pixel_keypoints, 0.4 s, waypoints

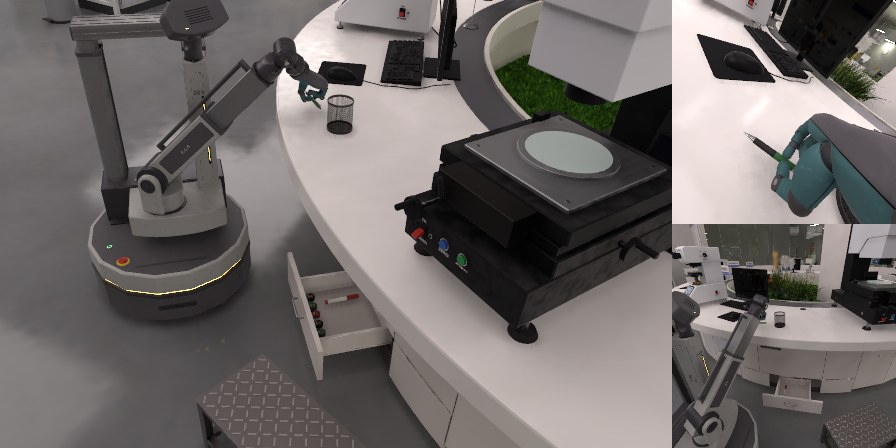R -78 -403 1870, -10 71 70, 89 -25 38, 0, tips 18 38 103, 19 56 103, 7 33 70, -8 29 64, -17 31 57. Camera 1632, 4 -80 -60

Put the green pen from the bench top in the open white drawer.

R464273440462315457468307457t501503497i501496497m500500501r500500499l501500501
